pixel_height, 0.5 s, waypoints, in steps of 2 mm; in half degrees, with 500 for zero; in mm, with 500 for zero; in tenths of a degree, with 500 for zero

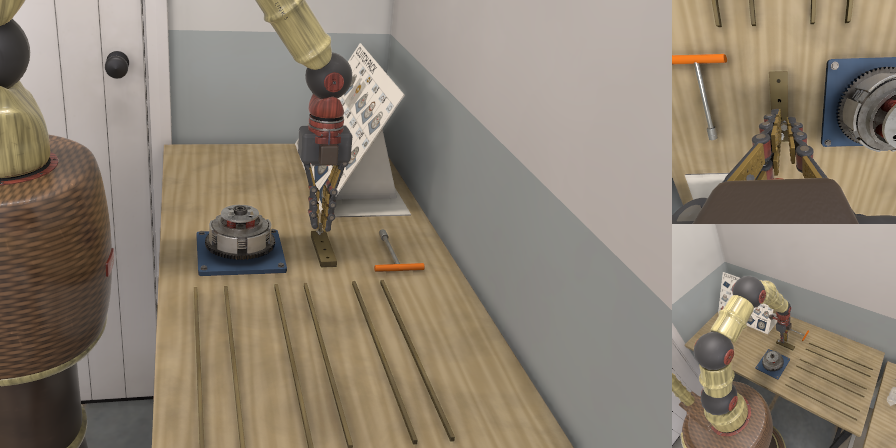R 9 658 1369, 0 100 0, -98 0 -19, 8. Base. Camera 1544, 3 44 90, 100 -6 0

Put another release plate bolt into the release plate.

R271176486500501501492 B500500500
